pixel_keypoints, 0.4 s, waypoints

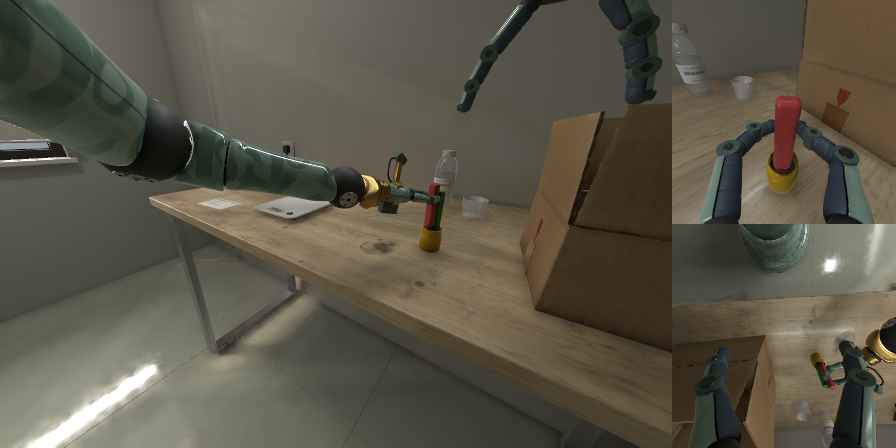R 153 -97 168, 0 93 37, -81 -22 55, 83, tips 0 -50 96, 0 49 97. L 176 -50 415, 95 4 32, 28 36 -89, 12, tips 0 13 96, 0 -10 96. Camera 1039, 0 -93 -38

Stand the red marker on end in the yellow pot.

R774070498808295500625315500 L536455505596466519590462492t500484492i500523487
